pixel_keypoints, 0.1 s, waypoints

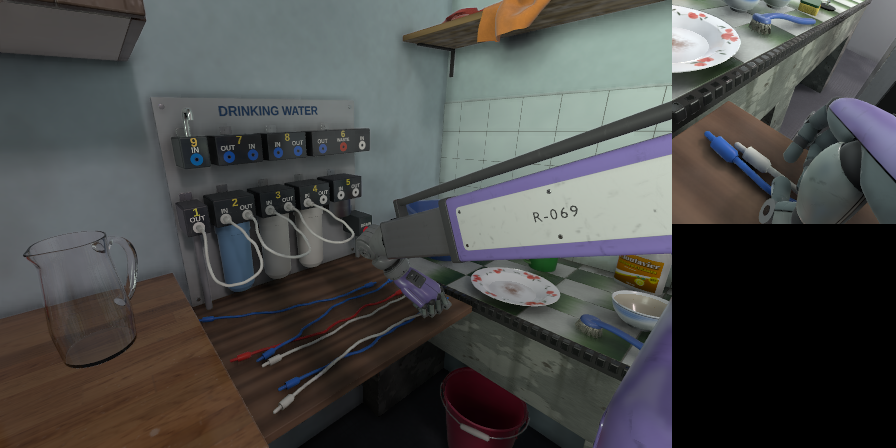R 236 212 785, 27 78 56, 74 20 -64, 3, tips 17 32 104, 18 63 104, 6 36 87, -9 31 78, -18 32 70. Base. Camera 462, -3 -95 -31

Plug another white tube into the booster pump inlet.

R587583511590629507595632513t500503499i500496498m500500499r500500498l501500499 B501500500
